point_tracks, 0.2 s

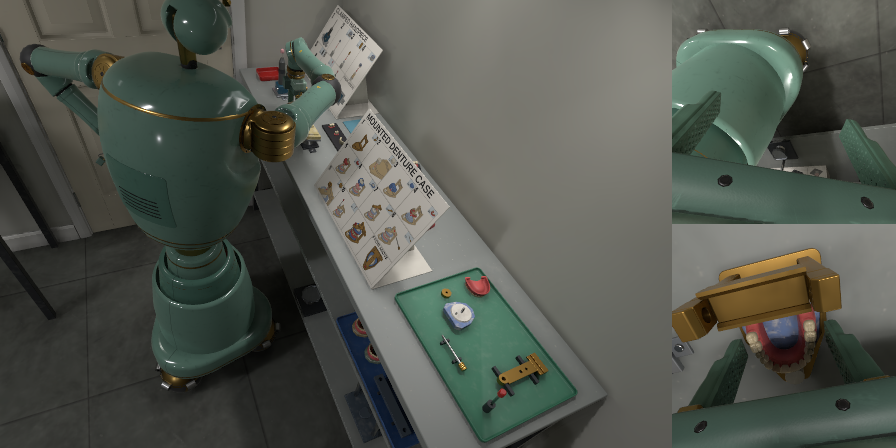R -160 -451 1572, -14 68 72, 36 71 -60, 72. L -719 -120 1509, 9 81 59, 18 -59 79, 110. Base. Camera 1744, 11 -68 -72
0: (295.1, 74.6, 1.485)
1: (289.5, 97.8, 1.599)
2: (296.6, 110.9, 1.544)
10: (125.0, 160.6, 1.438)
11: (147.3, 180.9, 1.560)
12: (127.5, 199.8, 1.458)
base: (0.000, 0.000, 0.000)

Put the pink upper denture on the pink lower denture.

0: (295.2, 72.9, 1.481)
1: (289.5, 96.3, 1.595)
2: (296.7, 109.3, 1.540)
